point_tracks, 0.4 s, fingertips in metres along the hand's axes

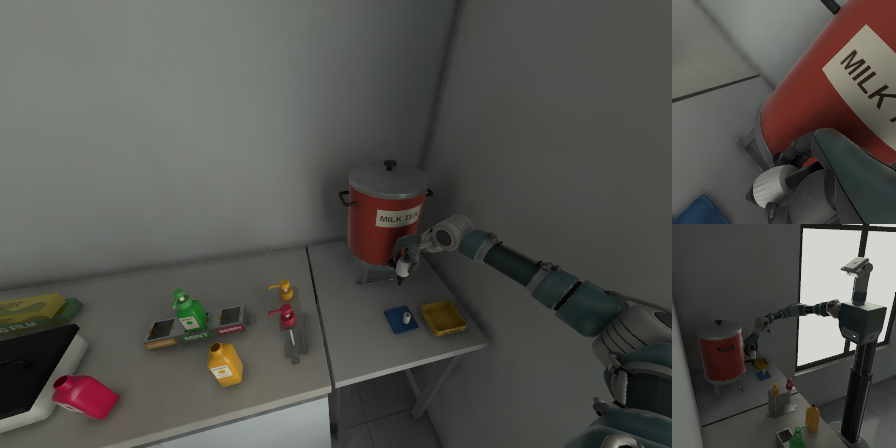R 216 128 723, 1 81 59, -48 -51 71, 33, tips 15 21 124, 24 70 126, 6 68 125, -10 41 57, -21 40 52. Base. Camera 724, 0 -81 -59
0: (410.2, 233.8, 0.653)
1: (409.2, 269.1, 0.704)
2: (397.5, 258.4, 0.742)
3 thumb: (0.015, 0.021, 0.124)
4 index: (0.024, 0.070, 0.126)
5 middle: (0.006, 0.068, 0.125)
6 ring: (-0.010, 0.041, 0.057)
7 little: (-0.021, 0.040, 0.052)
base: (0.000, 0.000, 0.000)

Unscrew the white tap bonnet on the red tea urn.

0: (410.5, 234.2, 0.651)
1: (409.6, 265.7, 0.715)
2: (397.3, 262.4, 0.727)
3 thumb: (0.016, 0.042, 0.119)
4 index: (0.022, 0.055, 0.122)
5 middle: (0.006, 0.055, 0.120)
6 ring: (-0.011, 0.042, 0.056)
7 little: (-0.022, 0.042, 0.050)
